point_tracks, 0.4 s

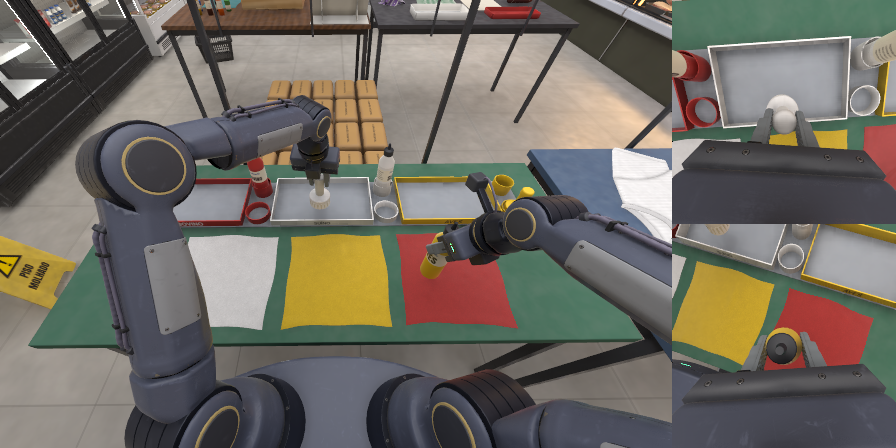R 221 42 558, -20 20 96, 91 -32 25, 45. L -45 -116 730, 4 40 92, 99 11 -9, 31. Base. Head 0 52. Camera 648, 0 -61 -79
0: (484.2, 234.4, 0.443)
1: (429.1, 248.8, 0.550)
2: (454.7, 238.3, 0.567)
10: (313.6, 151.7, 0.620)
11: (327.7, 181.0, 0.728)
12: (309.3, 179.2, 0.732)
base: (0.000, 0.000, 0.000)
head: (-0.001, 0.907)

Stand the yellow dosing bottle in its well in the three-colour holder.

0: (484.1, 234.3, 0.442)
1: (429.5, 248.6, 0.550)
2: (454.1, 238.4, 0.565)
10: (313.3, 151.7, 0.619)
11: (326.4, 180.9, 0.727)
12: (310.1, 179.3, 0.731)
base: (0.000, -0.110, 0.002)
head: (-0.003, 0.907)
